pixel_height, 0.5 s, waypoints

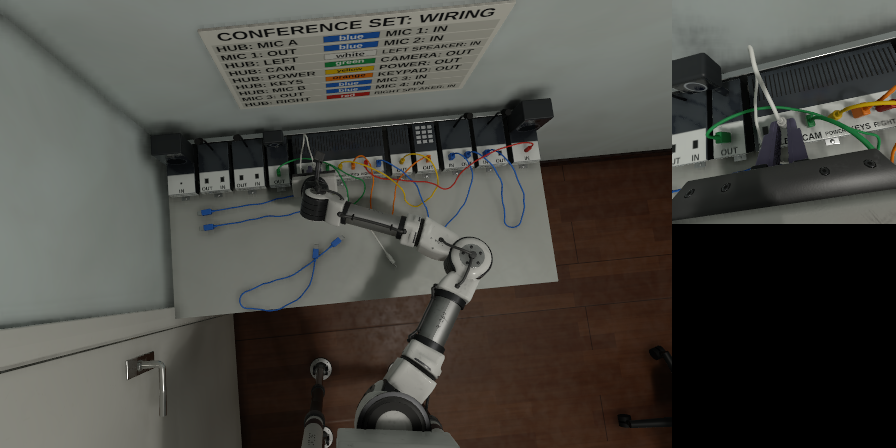R -63 1243 314, -6 82 57, 99 0 11, 10. Base. Camera 1319, 0 99 13, 100 0 0

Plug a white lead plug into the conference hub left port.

R314171063500501501490 B500500500
